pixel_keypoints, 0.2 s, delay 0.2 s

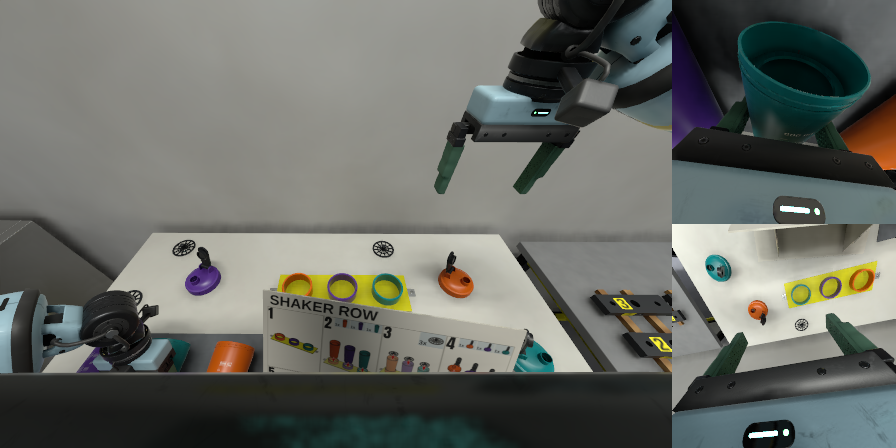R 215 -59 328, 0 71 71, -100 0 0, 110. L -390 347 482, 0 89 45, 100 0 0, 77. Base. Camera 615, 0 -71 -71

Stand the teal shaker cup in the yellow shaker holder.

L292682478334737481299737481 B500500500
